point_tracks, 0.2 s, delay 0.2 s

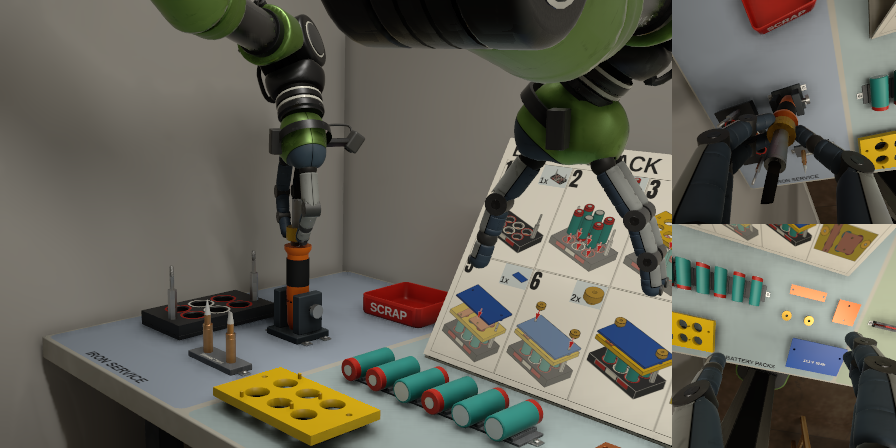R 192 32 745, 1 97 24, 87 11 -49, 126, tips 0 -75 146, 12 74 147, -12 74 147. L -48 7 1151, -5 96 28, 32 28 -91, 18, tips 0 18 143, 12 -18 145, -12 -18 146. Base. Camera 1178, 1 -98 -20
0: (570.2, 118.6, 0.716)
1: (480.9, 250.5, 0.780)
2: (653.6, 272.6, 0.709)
3: (0.000, -0.075, 0.146)
4: (0.012, 0.074, 0.147)
5: (-0.012, 0.074, 0.147)
10: (301.3, 137.4, 1.118)
11: (302.0, 232.6, 1.134)
12: (293.8, 224.2, 1.169)
13: (0.000, 0.018, 0.143)
14: (0.012, -0.018, 0.145)
15: (-0.012, -0.018, 0.146)
base: (0.000, 0.000, 0.000)

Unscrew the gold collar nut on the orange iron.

0: (569.8, 118.6, 0.717)
1: (480.7, 250.5, 0.781)
2: (653.3, 272.5, 0.710)
10: (306.5, 136.1, 1.127)
11: (307.0, 228.8, 1.150)
12: (289.7, 226.1, 1.156)
13: (0.000, -0.013, 0.126)
14: (0.012, 0.008, 0.134)
15: (-0.012, 0.009, 0.133)
base: (0.000, 0.000, 0.001)
